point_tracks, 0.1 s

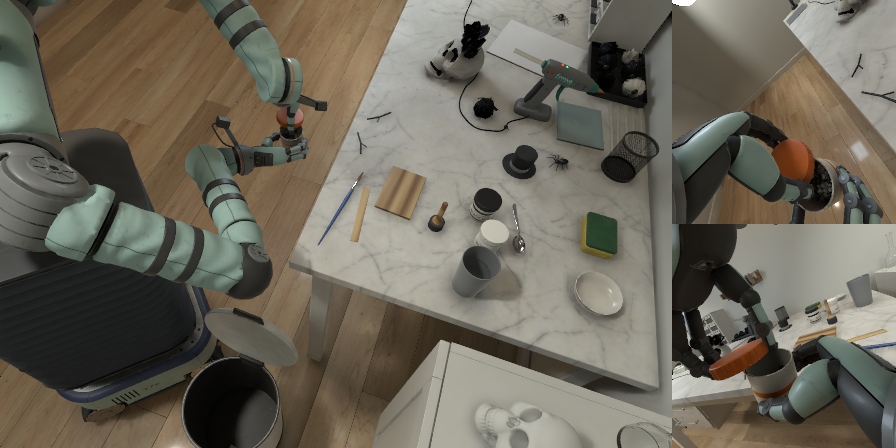R -100 -190 1028, 39 -55 74, 91 36 -21, 44, tips 14 12 104, 17 69 106, 3 68 107. L -95 -235 996, -7 54 84, -3 84 -54, 51, tips 13 -6 105, 18 -69 105, 3 -70 105. Camera 1593, 7 -54 -84
0: (263.4, 162.6, 0.940)
1: (277.7, 133.7, 1.035)
2: (303.0, 142.8, 1.022)
3: (0.014, 0.012, 0.104)
4: (0.017, 0.069, 0.106)
5: (0.003, 0.068, 0.107)
10: (290.5, 69.5, 0.895)
11: (289.6, 126.7, 0.976)
12: (292.5, 103.5, 1.015)
13: (0.013, -0.006, 0.105)
14: (0.018, -0.069, 0.105)
15: (0.003, -0.070, 0.105)

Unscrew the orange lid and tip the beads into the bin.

0: (265.1, 182.0, 0.912)
1: (282.5, 149.8, 1.002)
2: (302.5, 158.6, 0.995)
3: (0.017, 0.055, 0.088)
4: (0.017, 0.048, 0.102)
5: (0.004, 0.045, 0.100)
10: (290.4, 60.8, 0.878)
11: (289.8, 117.1, 0.963)
12: (292.0, 98.7, 0.994)
13: (0.015, -0.047, 0.094)
14: (0.017, -0.042, 0.098)
15: (0.004, -0.055, 0.101)
